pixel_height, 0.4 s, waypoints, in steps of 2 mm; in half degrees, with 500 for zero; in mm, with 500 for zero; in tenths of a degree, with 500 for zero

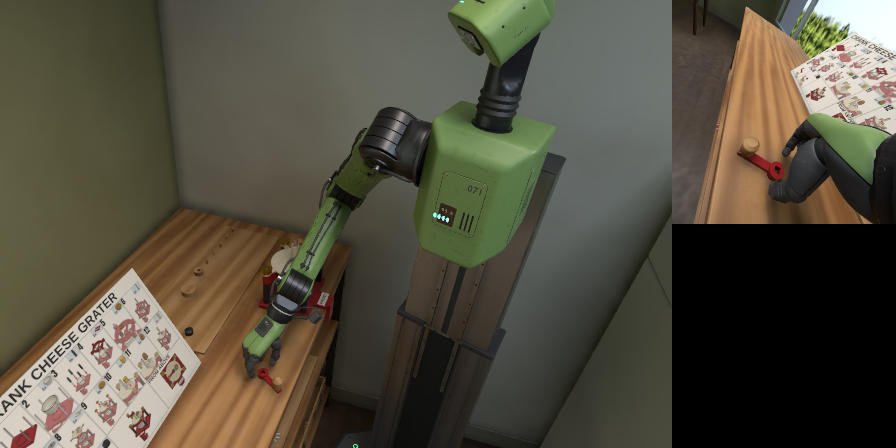R -98 961 779, 0 100 0, -73 0 -68, 27, tips 15 18 124, 15 76 125, 6 43 74, -10 41 66. Base. Camera 1849, 5 56 83, 100 -9 0

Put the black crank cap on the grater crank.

R262371437500500500499t500500500i500500500m500500500r500500500 B500500500
